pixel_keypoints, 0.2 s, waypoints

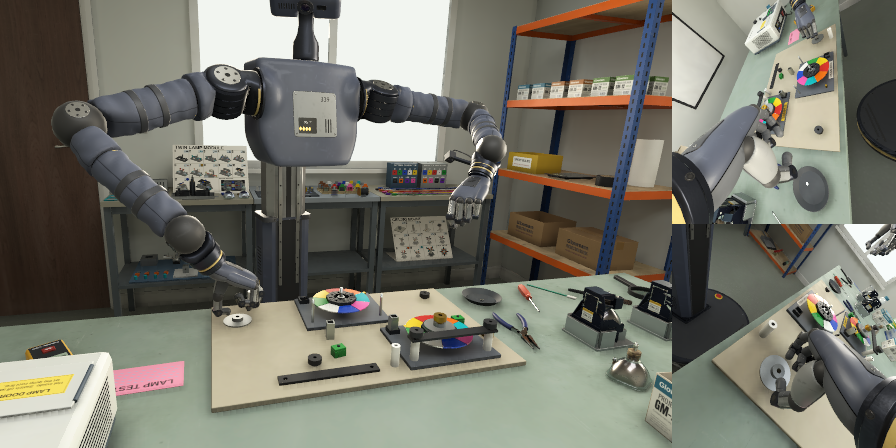R -210 195 906, -3 97 24, 86 -10 51, 19, tips 17 23 106, 17 71 108, 6 43 74, -10 40 66, -21 39 59. L 307 12 1050, -4 97 24, 67 -15 73, 15, tips 17 -26 107, 17 -68 108, 6 -43 74, -10 -40 66, -22 -39 59. Base. Camera 444, 3 -97 -24

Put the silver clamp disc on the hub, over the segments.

R401555500393637498412630502t500500500i500501500m500500500r500500500l500500500 L626435500625504503617508498t500500500i500500500m500500500r500500500l500500500
